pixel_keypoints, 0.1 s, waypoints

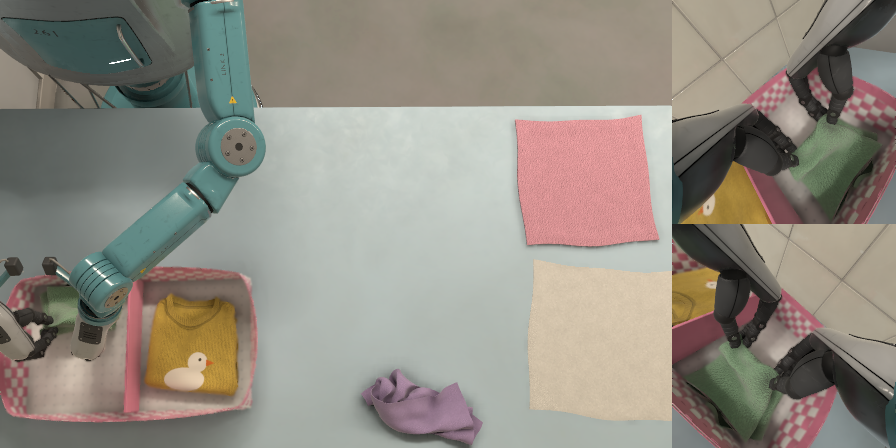R -500 180 1182, 18 -2 98, 25 97 -3, 3, tips 17 37 125, 21 54 126, 5 55 124. L -417 179 1182, -18 -2 98, 24 -97 3, 0, tips 16 -36 125, 22 -50 126, 4 -51 124. Base. Camera 2042, 0 -23 -97

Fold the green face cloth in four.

R171690510214661508216676509t503532484i498478489m500491496 L250689509264662508262674509t503466484i495523488m501507496 B500500500
